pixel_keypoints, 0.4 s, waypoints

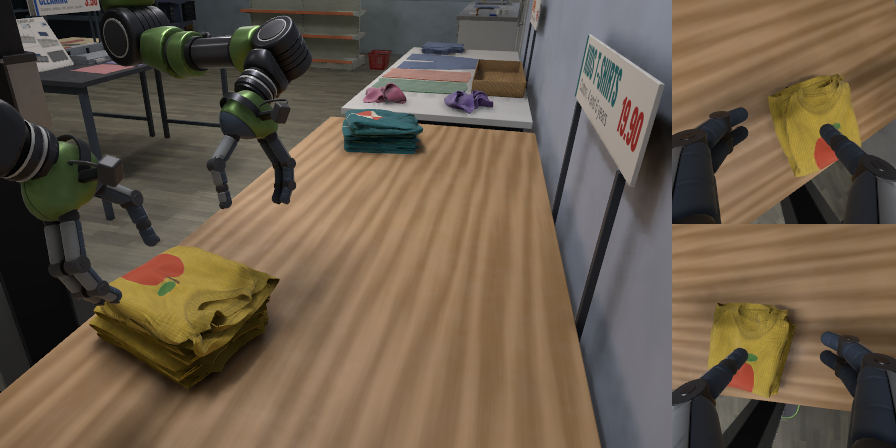R -242 44 576, 36 78 51, -22 61 -76, 80, tips 0 -49 146, 12 48 147, -12 48 147. L -123 -43 752, 6 99 9, -75 10 -65, 79, tips 0 49 146, 12 -47 147, -12 -48 147. Base. Camera 504, 0 -89 -45

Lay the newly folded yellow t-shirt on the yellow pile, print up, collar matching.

R188372491295457515219571444t500474500i500525500m500525500 L401292525368413504451405536t500526499i500473499m500473499 B500500500
